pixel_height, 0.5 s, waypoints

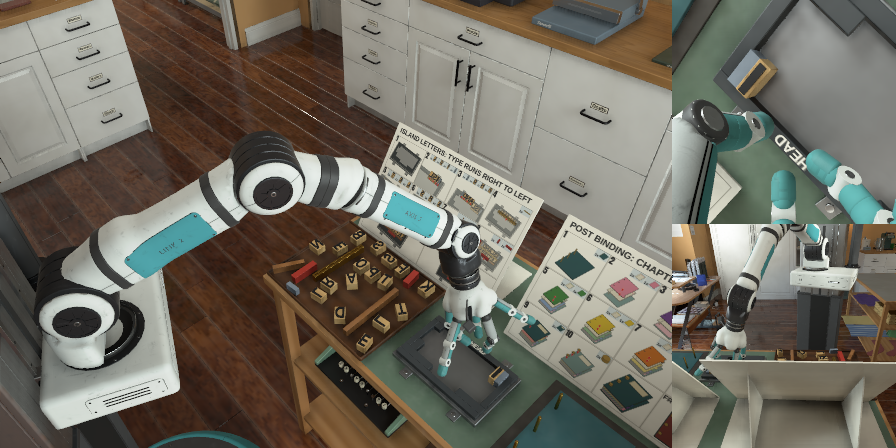R 245 985 688, 23 94 -27, -43 34 84, 34, tips 0 -25 147, 113 -36 129, 14 20 147, -15 20 147, -109 -35 133. Base. Camera 1057, -3 68 73, 100 5 0

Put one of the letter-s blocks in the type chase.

R434291075526566498500t500500500i499500501m500500500r500500500l496499496 B500500500
